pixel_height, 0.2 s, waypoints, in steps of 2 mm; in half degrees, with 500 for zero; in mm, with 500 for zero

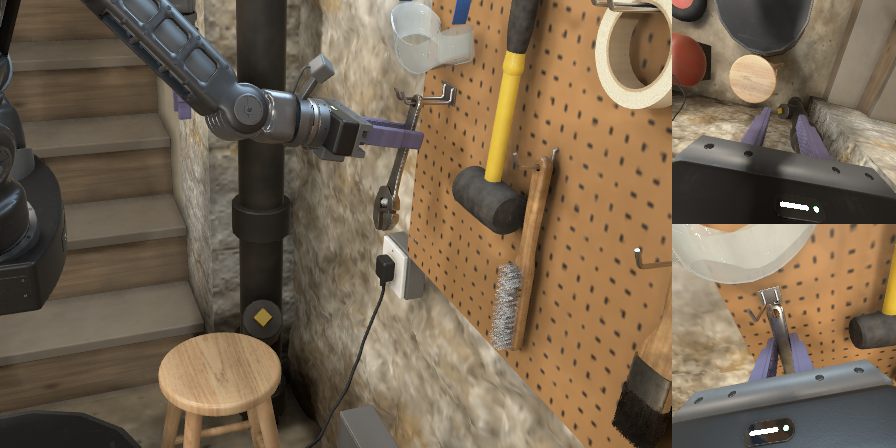R 119 366 1013, 88 23 42, 43 1 -90, 21. L -284 485 1443, 0 100 -1, -35 0 94, 42. Camera 1460, 2 45 89, 100 -5 0

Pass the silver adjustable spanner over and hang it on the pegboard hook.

R414135546506498487479 L181108487
